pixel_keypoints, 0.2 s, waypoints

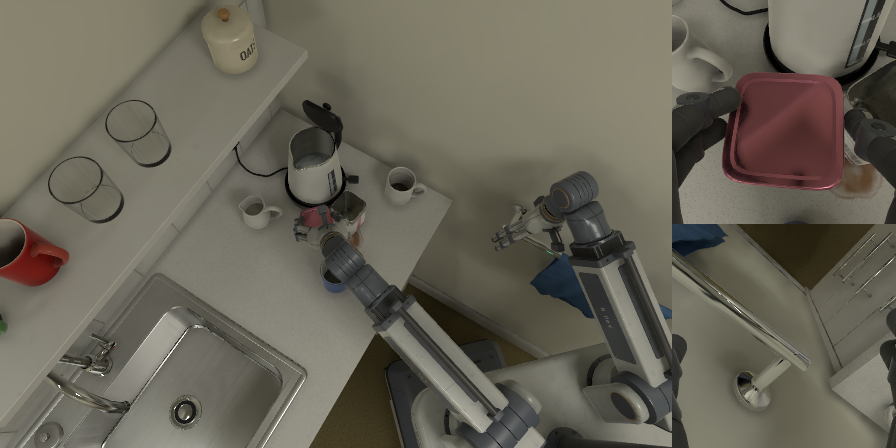R 465 29 1127, 1 38 93, -97 21 -8, 126, tips 0 -75 146, 12 74 147, -12 74 147. L -49 -9 1163, -28 -35 89, 95 -25 20, 72, tips 0 49 145, 12 -36 146, -12 -46 147. Camera 2137, 0 -38 -93

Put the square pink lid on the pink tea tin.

R709488500716507500660526500 L524488511512460507487483503t500496500i500499500m500509500
